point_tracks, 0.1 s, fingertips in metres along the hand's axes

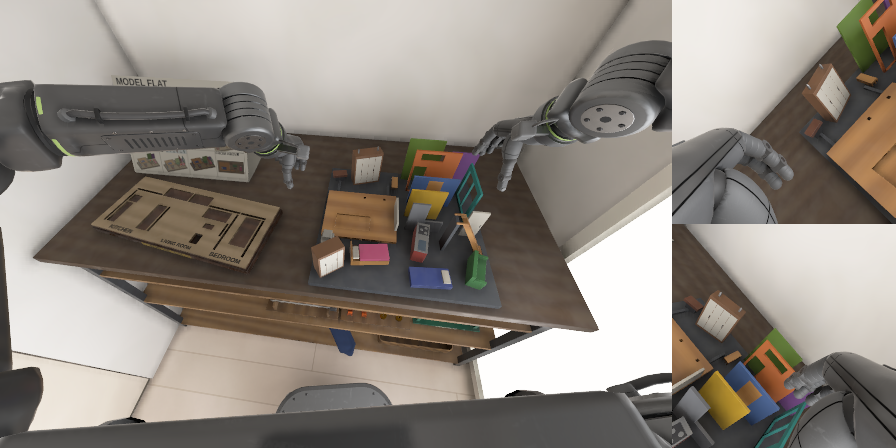R 285 -106 459, 0 61 79, -6 -79 61, 81, tips 13 -10 103, 18 89 104, 3 90 105, -11 90 102, -24 88 86. L -89 -108 535, 0 62 79, -25 76 -60, 47, tips 13 -9 105, 20 -68 105, 5 -70 105, -9 -33 56, -18 -33 50. Base. Camera 589, 0 -61 -79
0: (528.8, 100.8, 0.364)
1: (501.4, 184.5, 0.428)
2: (477.6, 149.3, 0.490)
3 thumb: (0.013, -0.010, 0.103)
4 index: (0.018, 0.089, 0.104)
5 middle: (0.003, 0.090, 0.105)
6 ring: (-0.011, 0.090, 0.102)
7 little: (-0.024, 0.088, 0.086)
10: (285.3, 121.0, 0.441)
11: (288.3, 183.6, 0.515)
12: (299.2, 163.6, 0.555)
13 thumb: (0.013, -0.009, 0.105)
14 index: (0.020, -0.068, 0.105)
15 middle: (0.005, -0.070, 0.105)
16 ring: (-0.009, -0.033, 0.056)
17 little: (-0.018, -0.033, 0.050)
base: (0.000, 0.000, 0.000)

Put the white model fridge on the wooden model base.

0: (528.8, 100.9, 0.364)
1: (501.4, 184.5, 0.428)
2: (477.6, 149.3, 0.490)
10: (296.7, 131.5, 0.444)
11: (296.6, 189.5, 0.524)
12: (310.6, 173.4, 0.555)
13 thumb: (0.013, -0.015, 0.104)
14 index: (0.020, -0.066, 0.105)
15 middle: (0.005, -0.067, 0.105)
16 ring: (-0.009, -0.034, 0.055)
17 little: (-0.017, -0.032, 0.050)
